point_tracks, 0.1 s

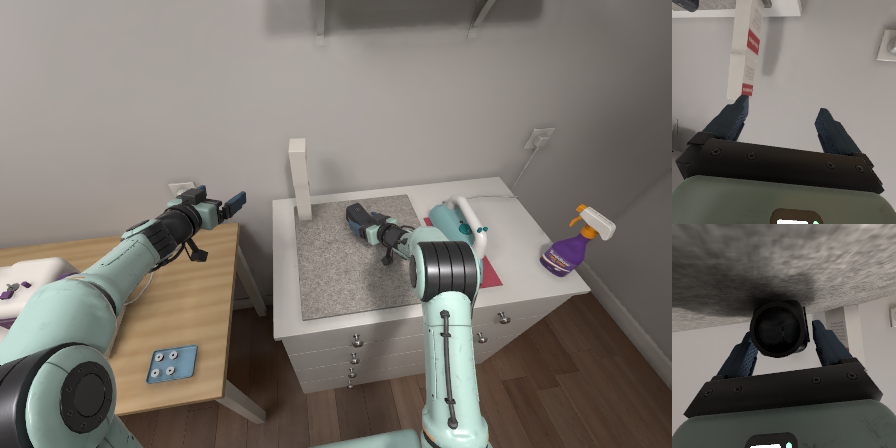R 91 -10 931, -43 -29 85, -87 37 -32, 76. L -274 -69 681, 20 -45 87, -98 -16 14, 94. Camera 753, 0 -65 -76
0: (384.0, 231.6, 0.828)
1: (374.9, 214.7, 0.946)
2: (350.2, 225.5, 0.916)
10: (188.2, 215.9, 0.577)
11: (199.0, 190.9, 0.689)
12: (242.7, 197.8, 0.673)

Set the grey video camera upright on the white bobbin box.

0: (384.0, 231.9, 0.828)
1: (374.2, 215.3, 0.945)
2: (351.0, 225.4, 0.916)
10: (188.4, 215.7, 0.577)
11: (199.1, 190.9, 0.690)
12: (242.9, 197.7, 0.674)
